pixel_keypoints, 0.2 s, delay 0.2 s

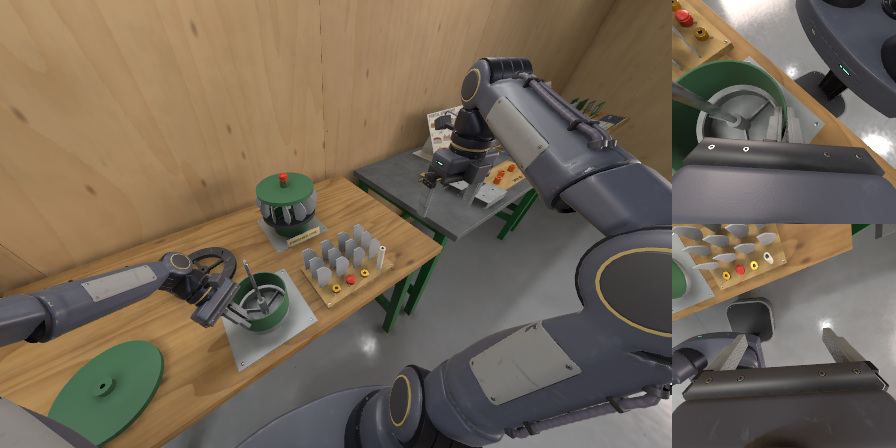R 238 -42 486, 0 75 66, 94 -23 26, 110. L -236 258 594, 64 68 36, -27 64 -72, 5. Base. Camera 673, 0 -75 -66

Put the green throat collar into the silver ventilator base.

R629390500583479500631461500 L373608504409649509412640499 B500500500
